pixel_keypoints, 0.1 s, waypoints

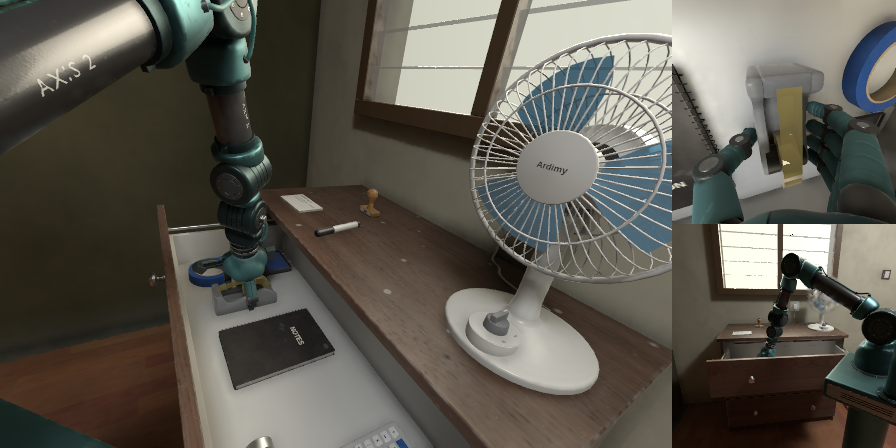R -223 166 764, -16 76 63, -44 -63 64, 58, tips 0 -42 144, 35 34 147, 12 34 146, -12 35 146, -35 36 147. Camera 513, 12 -91 -39

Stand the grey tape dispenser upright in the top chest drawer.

R409508462415586456405544475t500489500i500513500m500512500r500511500l500511500
